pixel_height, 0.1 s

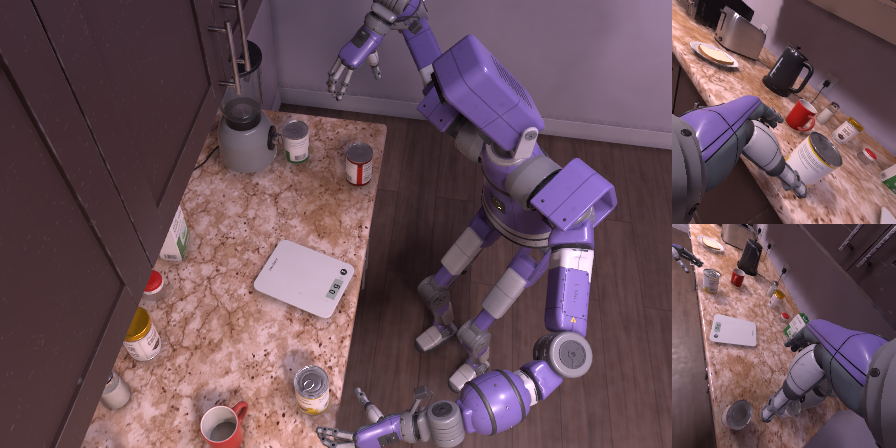R 52 991 1133, 0 100 0, -82 0 -58, 96, tips 15 -12 123, 21 106 124, 4 106 125, -13 107 122. L 9 1285 448, -69 39 61, 66 0 75, 96, tips 15 12 123, 21 -106 124, 4 -106 125, -13 -107 122. Camera 1377, 0 81 59, 100 0 0

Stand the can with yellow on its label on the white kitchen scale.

R357084386 L337409089500500500500t500496501i500505501m500505500r500505500
